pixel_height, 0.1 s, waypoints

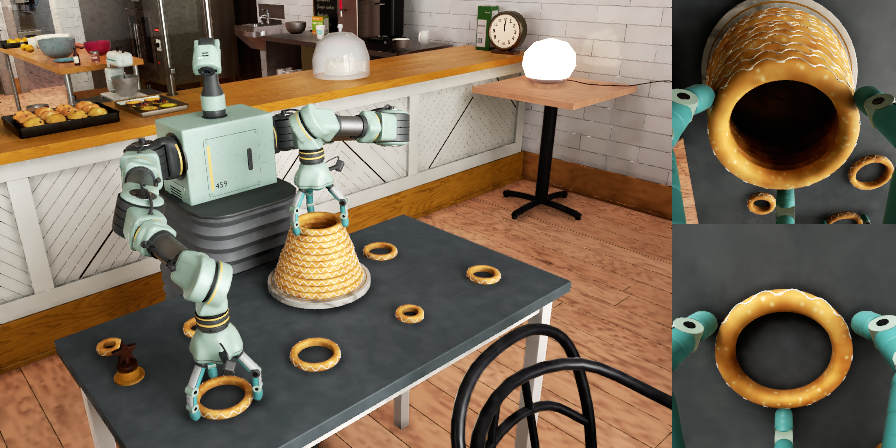R -237 742 936, 0 100 0, -100 0 8, 117, tips 0 -67 147, 58 34 147, -58 33 147. L -64 582 1374, 3 100 -1, 97 -4 -25, 120, tips 0 69 147, 60 -33 147, -59 -32 147. Base. Camera 759, -1 40 92, 100 3 0

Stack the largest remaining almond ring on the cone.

R221392015499500500492t500503500i497498500m505497499 L316219177501500500514t500508500i507495500m493495500 B500499499
